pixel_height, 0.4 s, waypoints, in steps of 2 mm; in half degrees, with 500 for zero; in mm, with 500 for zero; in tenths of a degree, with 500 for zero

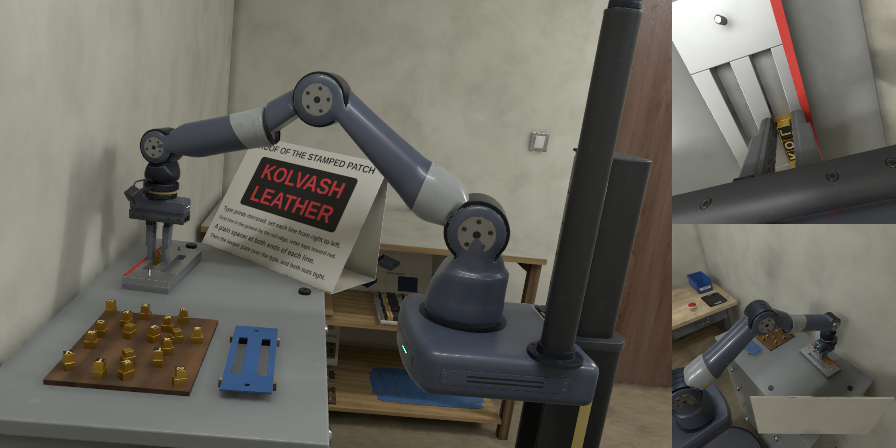R -326 390 1190, 0 100 0, -100 0 7, 18. Base. Camera 1379, 3 23 97, 99 -11 0

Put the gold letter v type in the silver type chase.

R156244506500504501509 B500500500
